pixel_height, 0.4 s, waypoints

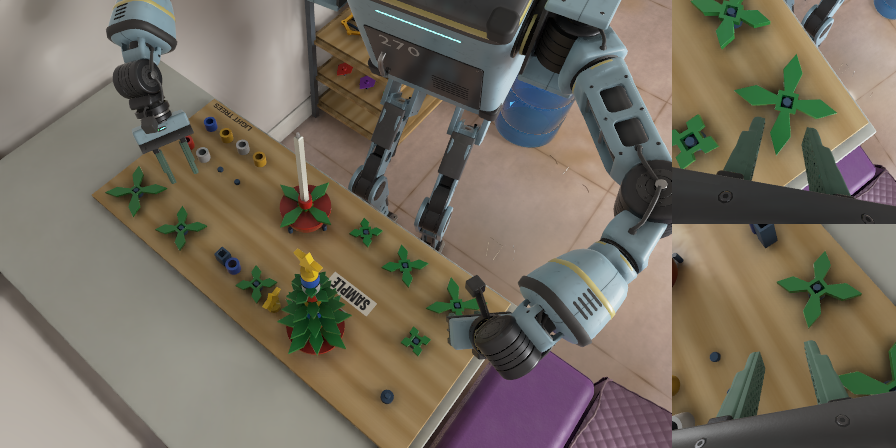R -334 926 666, 29 81 -51, -87 1 -49, 40. L 237 939 342, -5 85 52, 100 1 9, 37. Base. Camera 1007, 0 86 50, 100 1 0

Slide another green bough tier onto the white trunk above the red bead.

R131163065508548503500 L465318068 B500500500
